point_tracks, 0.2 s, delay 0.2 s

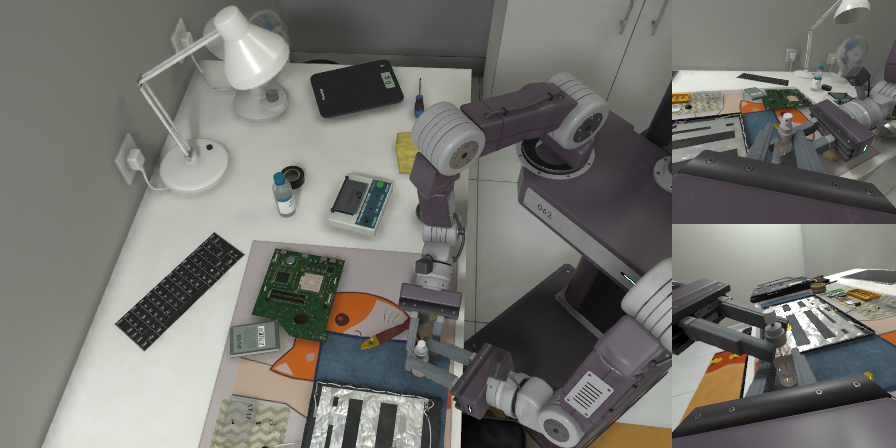R 152 260 1110, -19 96 -20, -97 -15 20, 28. L 154 229 1072, -71 -21 67, 63 -62 47, 36. Camera 1109, -8 -57 -82
0: (429.0, 300.5, 1.133)
1: (431.5, 367.9, 1.105)
2: (405.6, 362.7, 1.114)
10: (482.0, 379.1, 0.992)
11: (431.2, 341.8, 1.085)
12: (413.5, 364.5, 1.058)

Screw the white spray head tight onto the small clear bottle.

0: (428.9, 300.8, 1.134)
1: (429.8, 367.9, 1.106)
2: (407.1, 363.4, 1.114)
10: (472.6, 362.1, 0.971)
11: (431.2, 340.2, 1.083)
12: (413.2, 363.2, 1.058)
